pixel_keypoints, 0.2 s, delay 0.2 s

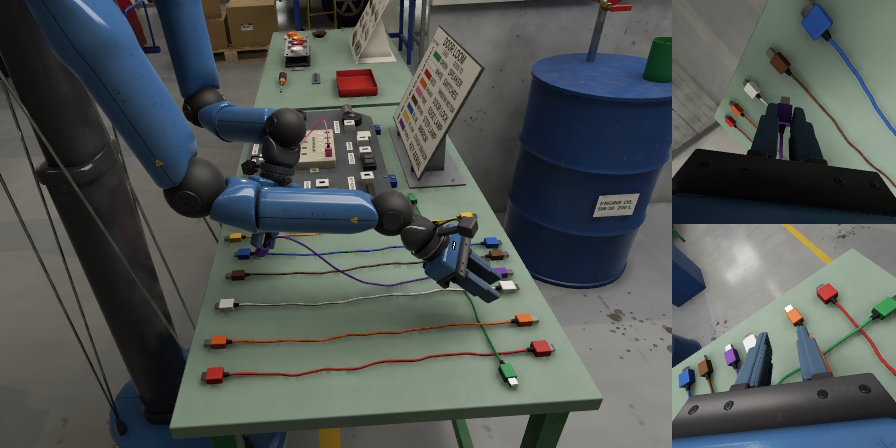R 269 108 831, 80 56 21, -30 68 -67, 32. L -143 34 935, -22 97 14, 78 9 62, 18. Base. Camera 634, -4 -82 -56

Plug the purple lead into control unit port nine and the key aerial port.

R589517555639546561643575557 L436415523438505502428505521 B500500500
